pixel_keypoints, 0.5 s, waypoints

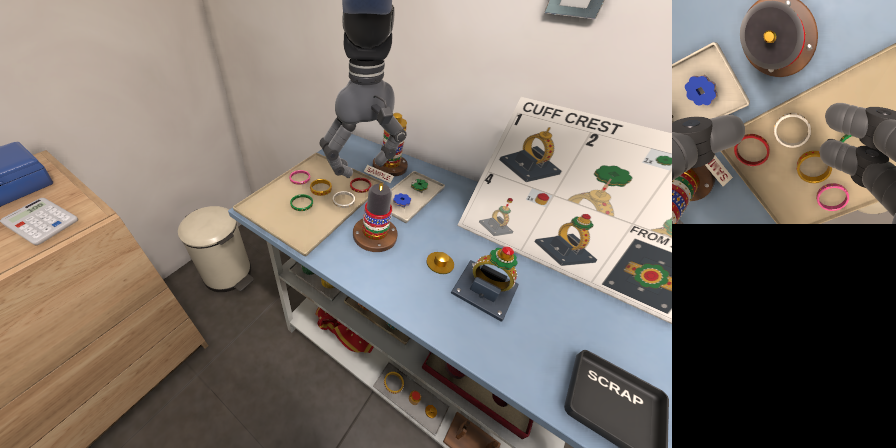R 57 -125 653, 3 71 71, -95 25 -21, 57, tips 0 -40 165, 15 39 166, -15 39 167. Camera 531, 0 -71 -71

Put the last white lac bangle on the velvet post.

R509380694521440669495448673t500500500i500500500m500499500
